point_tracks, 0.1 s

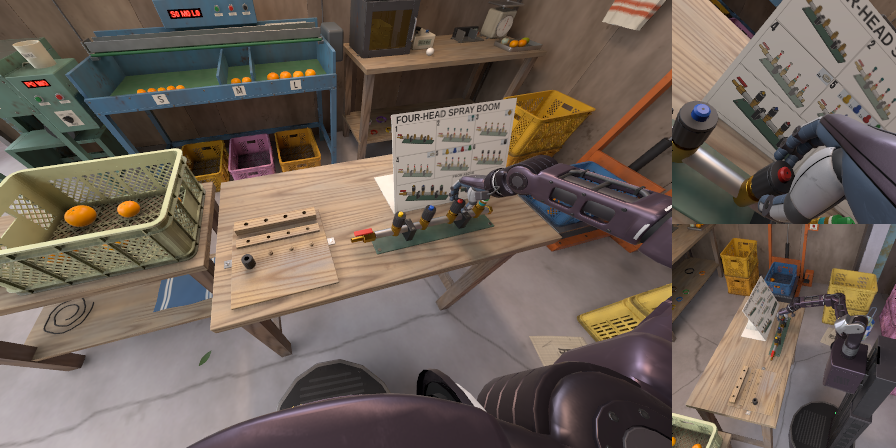R 347 -59 630, 0 62 79, -21 -77 60, 35, tips 12 16 104, 20 63 105, 5 63 105, -8 34 52, -18 33 47. Base. Head -9 52. Camera 567, 0 -61 -79
0: (480.2, 167.5, 0.535)
1: (463.8, 209.3, 0.613)
2: (453.2, 195.3, 0.646)
3: (0.012, 0.016, 0.104)
4: (0.020, 0.063, 0.105)
5: (0.005, 0.063, 0.105)
6: (-0.008, 0.034, 0.052)
7: (-0.018, 0.033, 0.047)
base: (0.000, 0.000, 0.000)
head: (-0.160, 0.909)

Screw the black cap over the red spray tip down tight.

0: (480.7, 167.3, 0.535)
1: (467.0, 208.1, 0.615)
2: (451.1, 196.1, 0.644)
3: (0.012, 0.015, 0.104)
6: (-0.009, 0.034, 0.054)
7: (-0.017, 0.032, 0.048)
